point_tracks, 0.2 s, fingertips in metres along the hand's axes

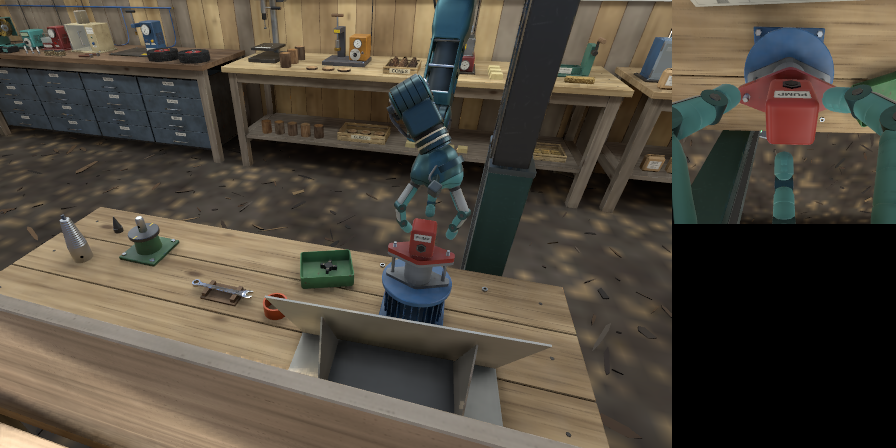R 186 -3 746, 1 84 54, -70 -37 60, 75, tips 0 -49 152, 38 22 151, -39 22 151. Base. Camera 692, -1 -83 -56
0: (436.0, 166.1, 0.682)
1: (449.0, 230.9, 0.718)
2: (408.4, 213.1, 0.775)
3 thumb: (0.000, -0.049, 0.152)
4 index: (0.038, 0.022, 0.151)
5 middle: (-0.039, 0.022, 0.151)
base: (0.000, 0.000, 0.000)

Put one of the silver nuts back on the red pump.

0: (460.0, 165.6, 0.675)
1: (469.1, 229.2, 0.714)
2: (431.9, 217.8, 0.754)
3 thumb: (0.000, -0.039, 0.145)
4 index: (0.028, 0.016, 0.138)
5 middle: (-0.028, 0.016, 0.138)
